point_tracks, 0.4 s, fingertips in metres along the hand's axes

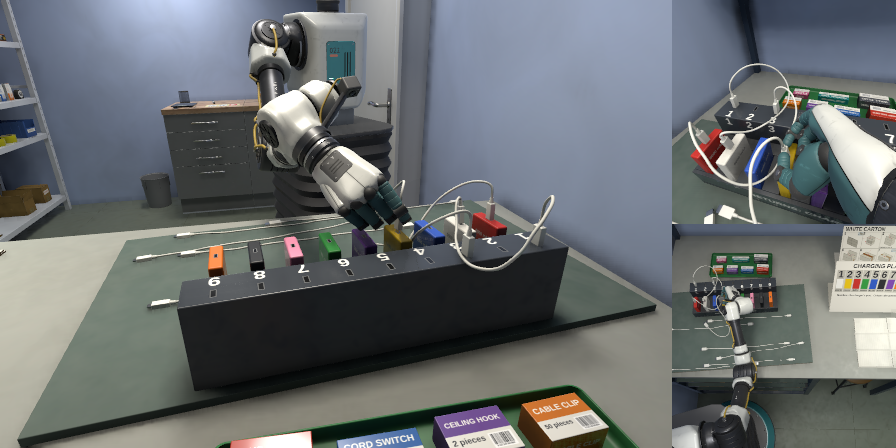R 94 -6 556, 68 64 36, 23 29 -93, 0, tips 16 37 106, 18 59 108, 7 45 63, -10 43 56, -22 42 51. Base. Camera 347, -2 -92 -39
0: (344.4, 159.4, 0.512)
1: (398.5, 216.6, 0.565)
2: (403.9, 220.6, 0.546)
3 thumb: (0.016, 0.037, 0.106)
4 index: (0.018, 0.059, 0.108)
5 middle: (0.007, 0.045, 0.063)
6 ring: (-0.010, 0.043, 0.056)
7 little: (-0.022, 0.042, 0.051)
base: (0.000, 0.000, 0.000)

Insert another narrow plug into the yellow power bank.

0: (345.1, 161.2, 0.510)
1: (399.2, 218.3, 0.564)
2: (404.6, 222.4, 0.545)
3 thumb: (0.019, 0.060, 0.090)
4 index: (0.023, 0.038, 0.092)
5 middle: (0.007, 0.045, 0.064)
6 ring: (-0.010, 0.044, 0.056)
7 little: (-0.021, 0.042, 0.051)
base: (0.000, 0.000, -0.001)
